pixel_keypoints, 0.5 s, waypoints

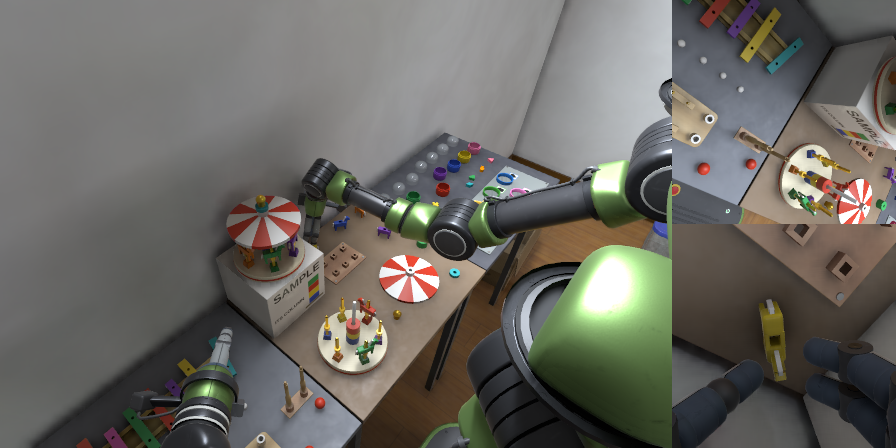R -75 34 1204, -17 82 55, 3 56 -83, 23, tips 0 -21 146, 12 19 146, -12 20 146. L -175 236 614, -20 20 96, 16 -96 24, 126, tips 0 75 145, 12 -74 147, -12 -74 147. Base. Camera 934, 0 -72 -70

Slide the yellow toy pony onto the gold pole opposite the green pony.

R480480525474523526474539521i500500500m500501500 L372767500 B500500500
